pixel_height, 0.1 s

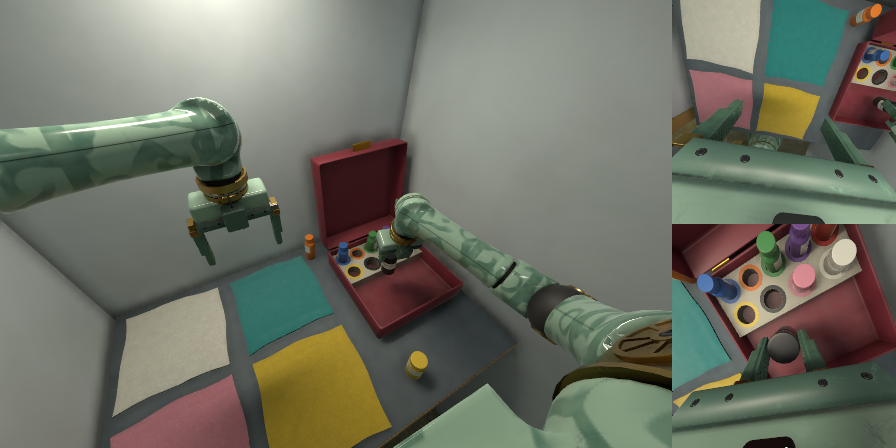R 152 547 481, -7 96 27, 98 1 21, 39. L -165 343 325, 0 100 0, 90 0 43, 110. Camera 698, 0 66 75, 100 0 0

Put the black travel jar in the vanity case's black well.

R383248149501489501496 L245245355
